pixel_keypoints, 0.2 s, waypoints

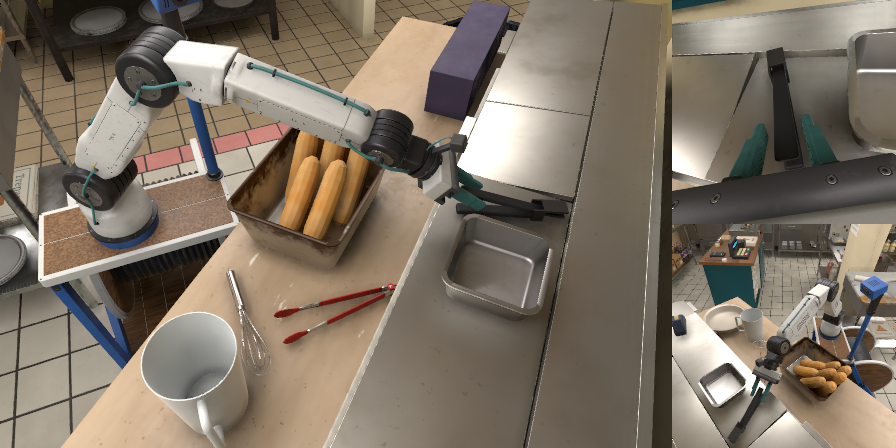R 274 -57 922, 82 42 39, -9 76 -64, 40. Camera 912, -1 -65 -76

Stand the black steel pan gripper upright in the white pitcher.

R593412500638449486639460514
